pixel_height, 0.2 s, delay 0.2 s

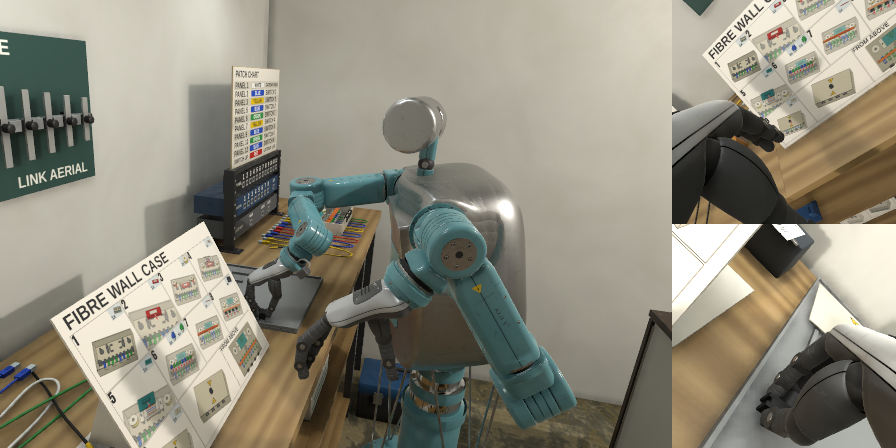R -129 547 1006, -1 100 0, -99 -1 17, 9, tips 15 34 124, 21 57 126, 4 59 125. L 48 375 549, 0 100 0, 100 0 -3, 96, tips 15 12 123, 21 -106 124, 4 -106 125. Base. Camera 574, 2 30 95, 100 -8 0

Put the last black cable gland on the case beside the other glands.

R262305039500500500491t501515495i499488496m500495498 B500500500
